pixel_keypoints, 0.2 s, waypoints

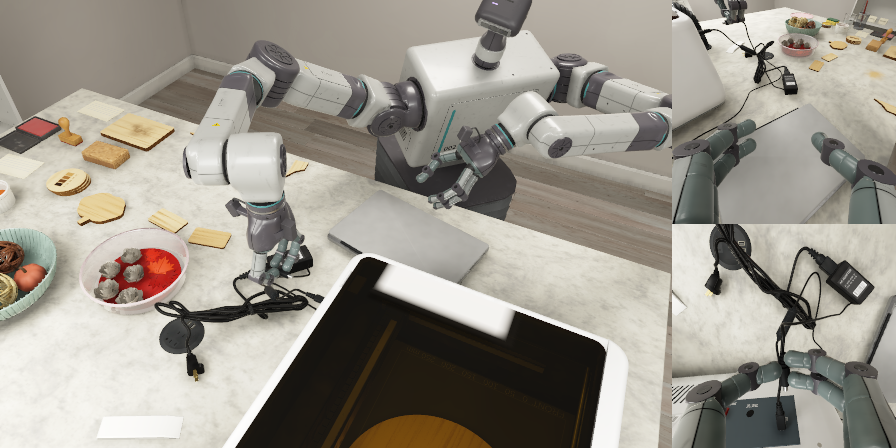R -98 82 883, 4 72 69, 49 -62 62, 3, tips 0 -11 130, 12 8 131, -12 11 131. L 193 -73 1061, -78 57 26, -25 -66 71, 60, tips 0 39 145, 12 -38 146, -12 -38 147. Camera 1748, 0 -73 -68

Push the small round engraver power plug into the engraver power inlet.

R424511470431592476438580473t500516488i500486492m500486492 L642392500584427502601465498t500501501i500500500m500500500
